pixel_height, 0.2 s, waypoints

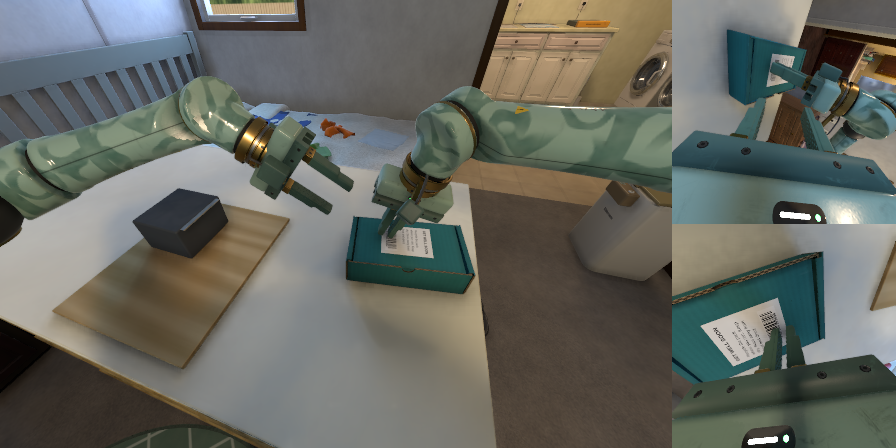R 89 319 335, -25 95 18, -95 -27 17, 8. L -7 231 323, 81 57 -14, 56 -82 -10, 50. Base. Head 14 42. Camera 391, -1 67 74, 100 2 0

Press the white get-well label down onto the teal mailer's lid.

R387226077500500500501 L333195159500500501500 B500500500 E499503
